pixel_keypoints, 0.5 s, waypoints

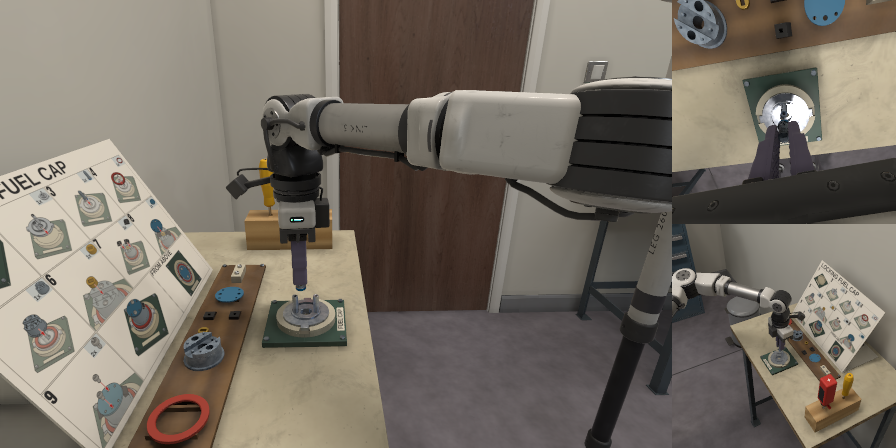R -54 74 609, 1 93 36, -9 -36 93, 12. Camera 385, -1 -93 -37

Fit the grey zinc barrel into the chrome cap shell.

R465484519467600522468586515
